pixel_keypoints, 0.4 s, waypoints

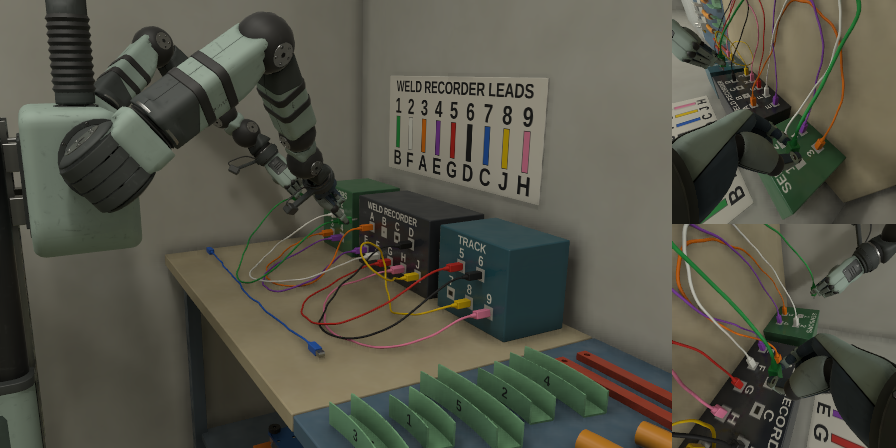R 15 -11 1349, 62 71 34, -25 -23 94, 3, tips 12 28 104, 13 50 105, 6 37 53, -8 36 47. L -103 -74 1608, 40 56 72, -59 -45 67, 3, tips 13 -28 104, 14 -51 105, 5 -38 53, -8 -36 48. Base. Camera 466, 0 -97 -24

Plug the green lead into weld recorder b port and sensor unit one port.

R495448532527504543525502537t502513495i502487495m500500500r500501499 L452428524475470517477474519t501491497i500508497m500501500r500500500 B500500500
